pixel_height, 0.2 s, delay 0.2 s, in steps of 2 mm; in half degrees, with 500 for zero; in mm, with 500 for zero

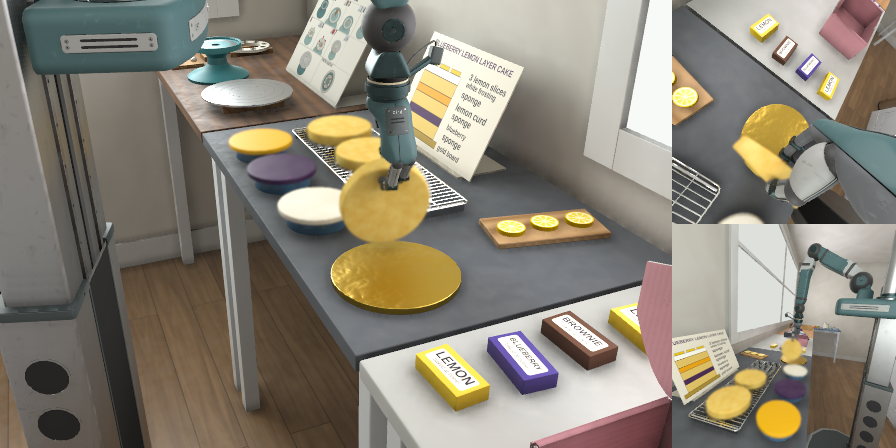R 77 444 1038, -15 80 58, 20 60 -77, 18, tips 15 28 125, 21 60 126, 4 60 125. Camera 1469, -1 46 89, 100 1 0

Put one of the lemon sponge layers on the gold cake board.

R390185502500500500497t500502499i500498500m500499499
